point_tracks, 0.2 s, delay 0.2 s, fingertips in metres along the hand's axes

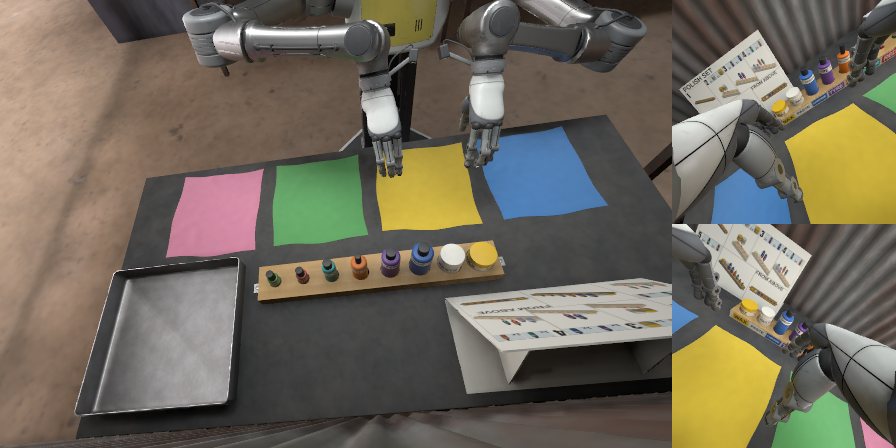R 131 -170 771, 20 48 85, 6 87 -50, 95, tips 10 -2 135, 24 108 136, 7 111 135, -11 108 131. L 300 -188 758, 4 49 87, -6 -87 50, 95, tips 10 2 135, 25 -107 136, 7 -111 136, -11 -108 132. Base. Camera 759, -12 -49 -86
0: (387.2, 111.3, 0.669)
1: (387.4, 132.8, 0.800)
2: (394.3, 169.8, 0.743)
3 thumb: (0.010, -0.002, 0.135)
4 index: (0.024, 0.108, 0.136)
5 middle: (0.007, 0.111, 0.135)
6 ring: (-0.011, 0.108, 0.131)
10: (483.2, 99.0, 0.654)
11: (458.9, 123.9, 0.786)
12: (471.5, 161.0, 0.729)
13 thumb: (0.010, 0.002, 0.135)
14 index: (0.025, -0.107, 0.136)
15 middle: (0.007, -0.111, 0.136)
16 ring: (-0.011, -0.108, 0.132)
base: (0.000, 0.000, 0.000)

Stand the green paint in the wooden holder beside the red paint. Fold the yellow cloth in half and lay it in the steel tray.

0: (388.1, 126.8, 0.713)
1: (389.2, 146.8, 0.841)
2: (394.0, 178.9, 0.789)
3 thumb: (0.011, 0.003, 0.134)
4 index: (0.025, 0.100, 0.136)
5 middle: (0.007, 0.100, 0.135)
6 ring: (-0.011, 0.099, 0.131)
10: (478.9, 116.9, 0.696)
11: (457.3, 140.0, 0.825)
12: (467.2, 172.1, 0.773)
13 thumb: (0.011, -0.003, 0.134)
14 index: (0.025, -0.100, 0.135)
15 middle: (0.007, -0.099, 0.136)
16 ring: (-0.011, -0.099, 0.132)
